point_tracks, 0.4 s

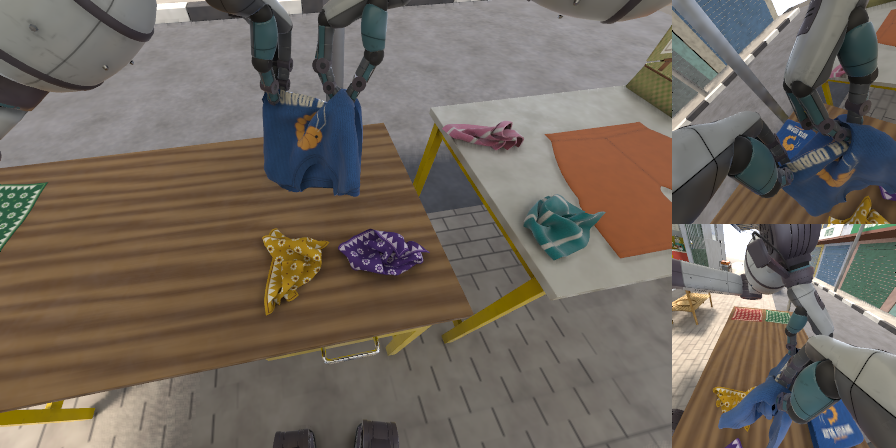R 16 -219 438, -8 80 59, -97 -20 15, 2, tips 22 50 151, 31 73 154, 6 73 154. L -110 -236 470, -5 69 73, -26 69 -67, 0, tips 23 -50 152, 28 -71 155, 6 -69 154. Base. Head 0 56. Camera 1407, 0 -56 -83
0: (353.4, -2.8, 0.367)
1: (351.1, 92.4, 0.437)
2: (338.3, 90.6, 0.440)
3: (0.022, 0.050, 0.151)
4: (0.031, 0.073, 0.154)
5: (0.006, 0.073, 0.154)
10: (263.6, 4.1, 0.382)
11: (271.0, 92.8, 0.463)
12: (275.7, 88.8, 0.476)
13: (0.023, -0.050, 0.152)
14: (0.028, -0.071, 0.155)
15: (0.006, -0.069, 0.154)
base: (0.000, 0.000, 0.000)
head: (-0.001, 0.977)

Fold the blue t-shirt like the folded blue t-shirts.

0: (352.5, -2.9, 0.367)
1: (349.9, 92.3, 0.436)
2: (338.2, 90.7, 0.439)
3: (0.024, 0.069, 0.143)
4: (0.029, 0.057, 0.148)
5: (0.006, 0.065, 0.150)
10: (262.5, 4.1, 0.382)
11: (270.3, 92.8, 0.462)
12: (275.0, 88.8, 0.476)
13: (0.024, -0.071, 0.143)
14: (0.029, -0.052, 0.147)
15: (0.007, -0.061, 0.150)
base: (0.009, -0.024, -0.020)
